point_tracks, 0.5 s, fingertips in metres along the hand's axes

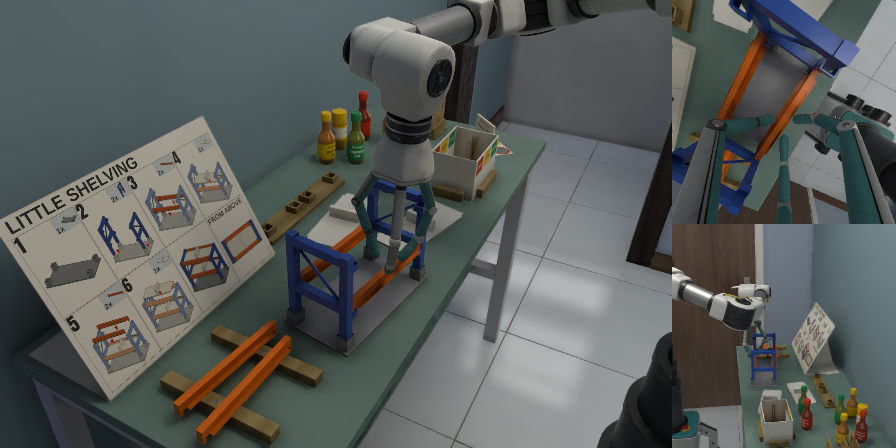R 80 50 888, -6 82 57, 82 37 -44, 31, tips 0 -22 200, 19 11 200, -19 11 200. Base. Camera 636, 0 -84 -55
0: (398.0, 187.8, 0.820)
1: (373.6, 249.7, 0.900)
2: (403.2, 263.1, 0.877)
3 thumb: (0.000, -0.022, 0.200)
4 index: (0.019, 0.011, 0.200)
5 middle: (-0.019, 0.011, 0.200)
base: (0.000, 0.000, 0.000)

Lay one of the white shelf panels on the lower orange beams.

0: (417.1, 114.0, 0.796)
1: (388.7, 187.7, 0.868)
2: (423.8, 194.5, 0.857)
3 thumb: (0.000, -0.023, 0.200)
4 index: (0.019, 0.012, 0.200)
5 middle: (-0.019, 0.012, 0.200)
